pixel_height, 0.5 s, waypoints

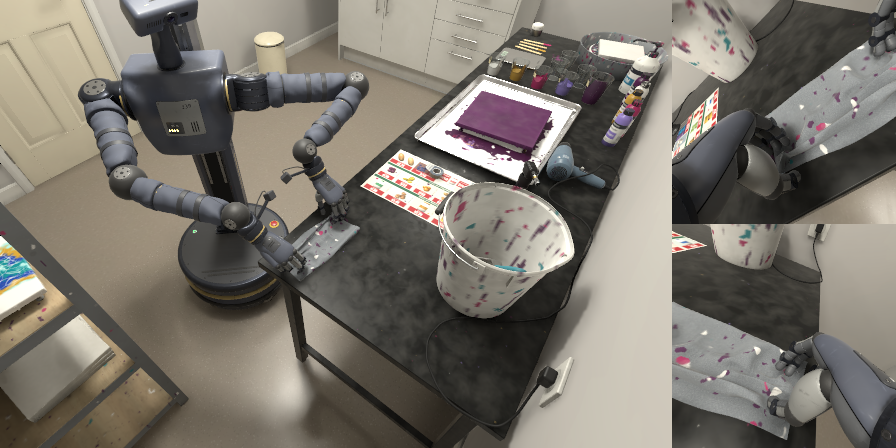R -119 881 635, 28 94 20, 75 -8 -66, 35, tips 15 19 124, 24 70 125, 6 70 125, -10 41 64, -22 40 58. L -21 877 811, 0 100 0, -76 0 65, 37, tips 15 -21 124, 21 -73 125, 4 -74 125, -12 -72 121, -27 -75 109. Camera 898, 0 75 66, 100 0 0

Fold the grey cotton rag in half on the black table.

R294256034503502498465t502529494i498486496m500489497r500499496l501500498 L328210042503500502499t500500500i500500500m500502500r500500500l500500500
